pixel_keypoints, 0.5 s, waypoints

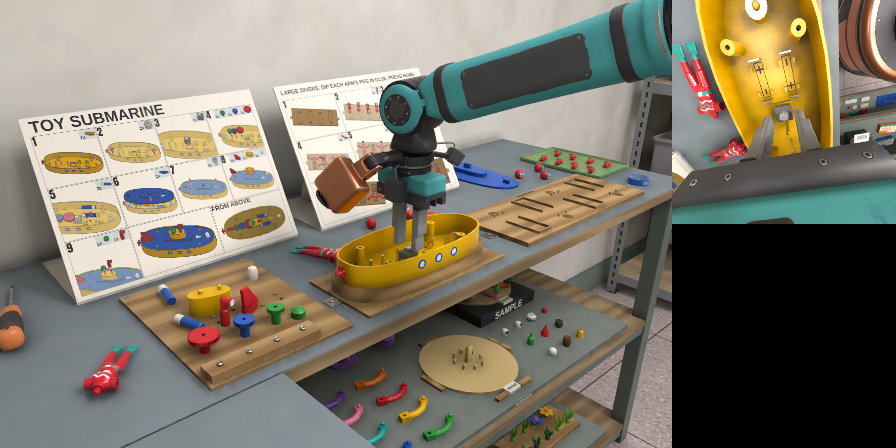R 121 26 1014, 1 93 37, 64 28 -72, 30. Base. Camera 460, -1 -93 -38

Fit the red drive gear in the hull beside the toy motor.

R482425363468536366497547375 B500500500
